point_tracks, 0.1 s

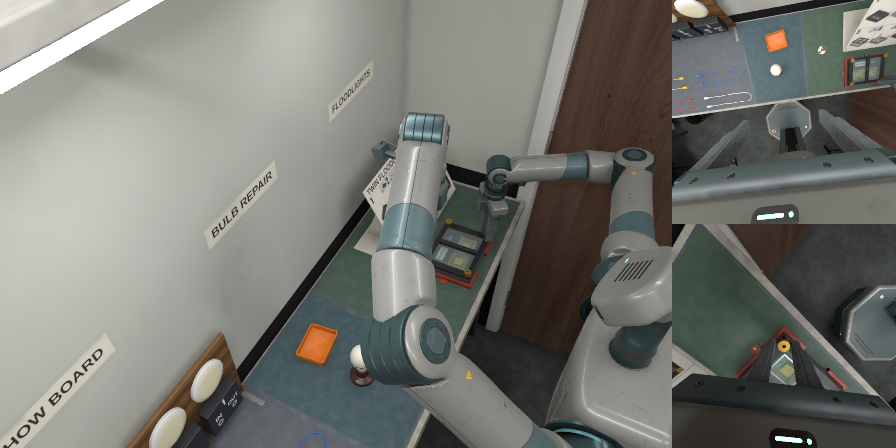R 482 29 1740, 6 71 70, 12 70 -71, 31. L 156 42 1054, 6 71 70, 49 -63 60, 128. Base. Camera 1329, -6 -71 -71
0: (491.2, 204.6, 1.655)
1: (483.4, 226.5, 1.758)
2: (488.4, 237.7, 1.722)
10: (418.7, 198.7, 0.970)
11: (430.2, 220.4, 1.098)
12: (399.7, 270.9, 1.010)
base: (0.000, 0.000, 0.000)

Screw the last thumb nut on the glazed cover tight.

0: (491.3, 204.3, 1.656)
1: (482.7, 225.8, 1.760)
2: (489.3, 238.0, 1.720)
10: (419.0, 198.7, 0.969)
11: (430.4, 220.4, 1.098)
12: (399.8, 270.9, 1.010)
